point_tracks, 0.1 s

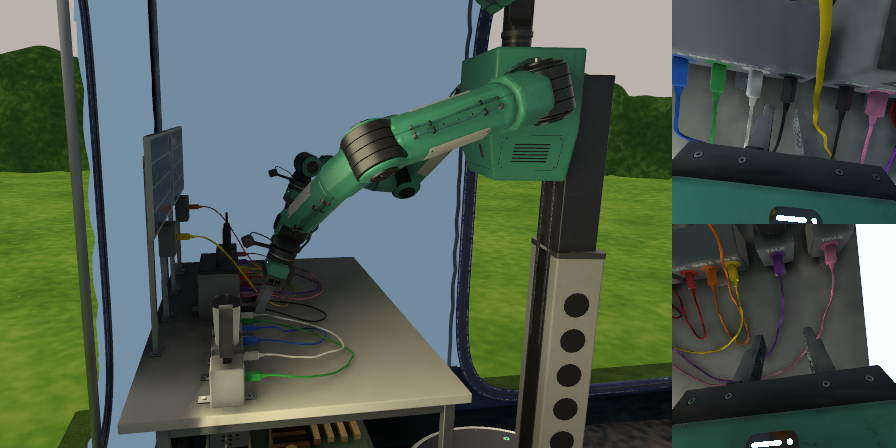R -171 3 1730, -39 91 12, -20 -21 96, 45. L -184 197 1316, -38 91 12, -18 -20 96, 24. Base. Camera 509, 2 -98 -20
0: (295.8, 189.3, 1.716)
1: (282.6, 226.1, 1.699)
2: (280.5, 221.8, 1.761)
10: (277.9, 259.3, 1.301)
11: (259.1, 300.9, 1.337)
12: (260.0, 307.3, 1.295)
base: (0.000, 0.000, 0.000)

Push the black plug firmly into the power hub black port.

0: (295.8, 189.3, 1.716)
1: (282.6, 226.0, 1.699)
2: (280.5, 221.8, 1.761)
10: (285.9, 246.2, 1.299)
11: (266.6, 288.2, 1.334)
12: (267.7, 294.1, 1.292)
